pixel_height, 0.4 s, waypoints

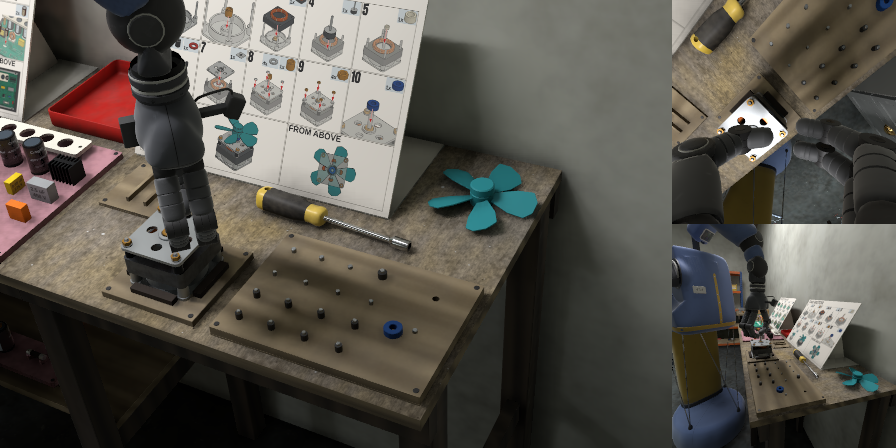R -220 664 862, -1 100 0, 28 0 -96, 24, tips 0 -24 158, 15 23 160, -15 22 161. Camera 766, -5 62 79, 100 7 0

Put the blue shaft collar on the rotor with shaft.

R308263083499483499501t500500500i500500500m500500500
